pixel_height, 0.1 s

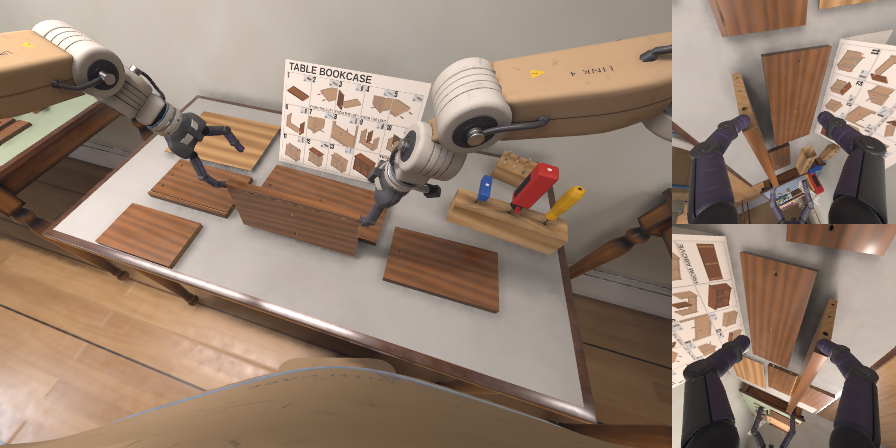R 72 442 368, -22 89 40, -24 35 -90, 80, tips 0 -49 146, 0 48 146. L -250 442 472, 44 88 19, 31 -34 89, 80, tips 0 48 146, 0 -48 147. Base. Head 1 55. Camera 630, 0 83 56, 100 0 0

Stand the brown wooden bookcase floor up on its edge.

R364197188503504503485t500500500i500494500 L234166186500498495496t500500500i500504500 B500500500
